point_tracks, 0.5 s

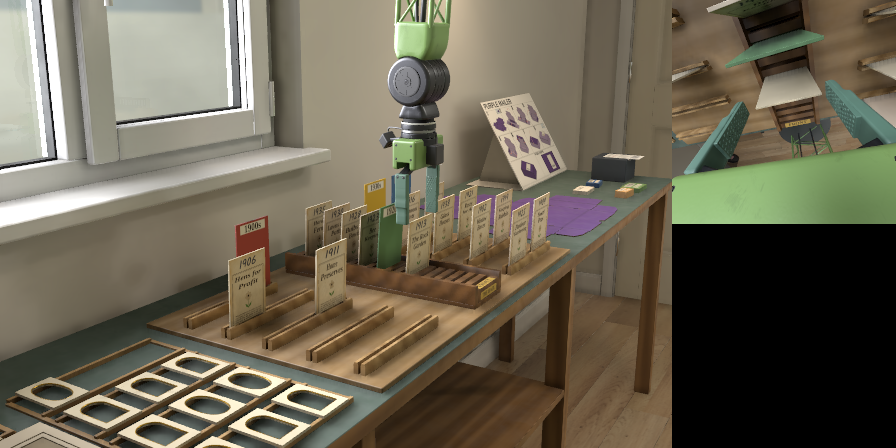R 153 -24 1453, 1 97 24, 56 -21 80, 104. Camera 489, -2 -97 -24
0: (417.4, 146.6, 1.424)
1: (400.4, 217.1, 1.404)
2: (431.9, 204.2, 1.503)

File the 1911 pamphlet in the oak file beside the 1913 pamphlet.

0: (378.5, 133.2, 1.352)
1: (360.2, 207.4, 1.331)
2: (396.1, 194.4, 1.430)
